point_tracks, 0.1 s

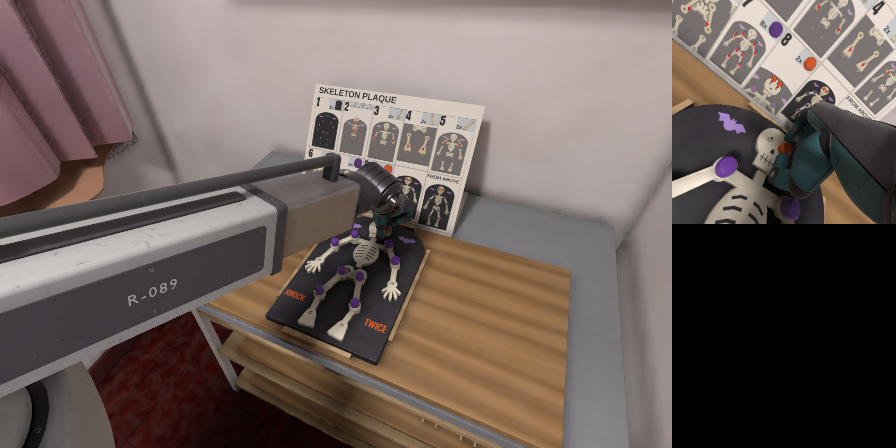R 117 14 861, 6 75 65, 44 -61 66, 4, tips 18 31 103, 18 65 105, 7 35 82, -8 31 75, -17 32 66. Base. Camera 1382, -6 -75 -66
0: (387.0, 186.7, 0.783)
1: (383.4, 232.3, 0.853)
2: (387.0, 225.8, 0.869)
3: (0.018, 0.031, 0.103)
4: (0.018, 0.065, 0.105)
5: (0.007, 0.035, 0.082)
6: (-0.008, 0.031, 0.075)
7: (-0.017, 0.032, 0.066)
base: (0.000, 0.000, 0.000)

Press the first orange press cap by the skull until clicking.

0: (387.0, 185.5, 0.782)
1: (383.3, 231.5, 0.852)
2: (387.2, 224.6, 0.869)
3: (0.018, 0.030, 0.104)
5: (0.007, 0.036, 0.085)
6: (-0.009, 0.032, 0.077)
7: (-0.018, 0.032, 0.068)
